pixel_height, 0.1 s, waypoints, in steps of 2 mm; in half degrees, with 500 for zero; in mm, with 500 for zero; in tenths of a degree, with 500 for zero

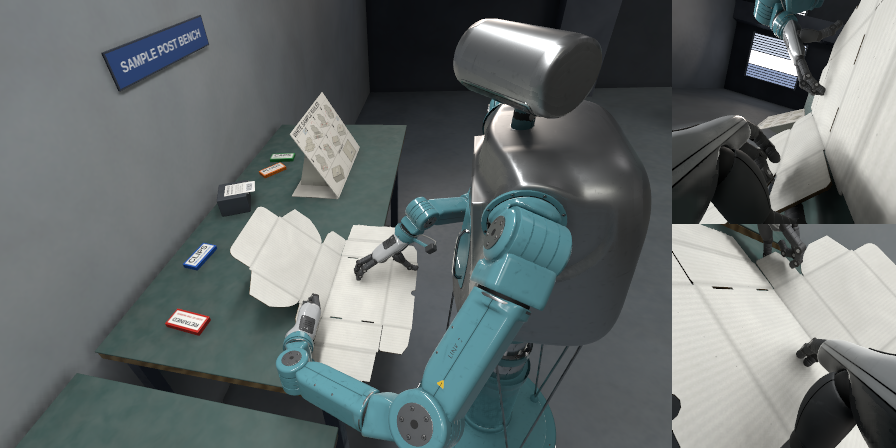R 68 803 775, 2 100 0, -100 2 -9, 96, tips 15 -37 106, 21 130 107, 4 130 108. L -162 768 615, -33 70 63, -38 52 -77, 30, tips 16 -16 107, 16 -78 107, 6 -43 74. Base. Camera 1604, -6 61 79, 99 10 0

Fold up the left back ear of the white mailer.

R388277394500500493500t501501500i500500500m498482508 L315302431483491501499t501500500m500500500 B500500500
